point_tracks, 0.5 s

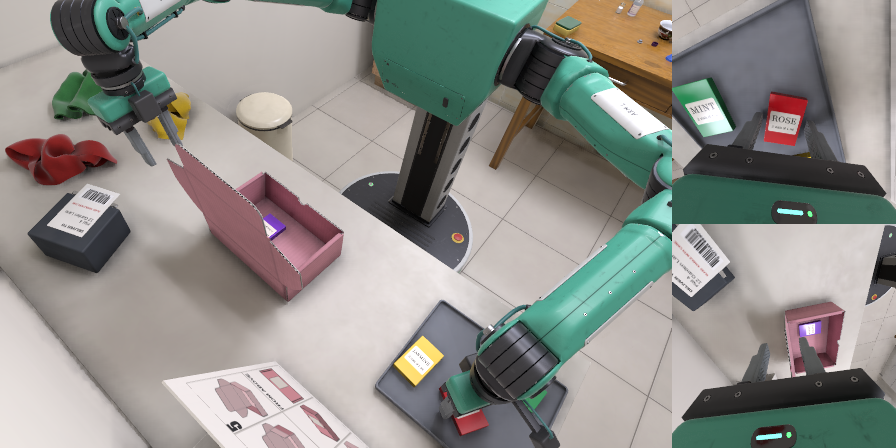R -295 -127 720, 15 66 74, 66 -62 42, 44. L 211 293 693, -6 60 80, -95 21 -23, 62. Base. Camera 737, 6 -61 -79
0: (124.8, 84.6, 0.631)
1: (145.0, 158.7, 0.706)
2: (176.5, 138.1, 0.733)
10: (490.6, 380.3, 0.597)
11: (442.0, 410.5, 0.683)
12: (486.3, 395.0, 0.702)
base: (0.000, 0.000, 0.000)

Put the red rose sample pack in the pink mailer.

0: (124.7, 84.6, 0.632)
1: (145.0, 158.7, 0.706)
2: (176.4, 138.1, 0.734)
10: (489.5, 380.1, 0.601)
11: (446.3, 409.0, 0.688)
12: (480.8, 396.9, 0.703)
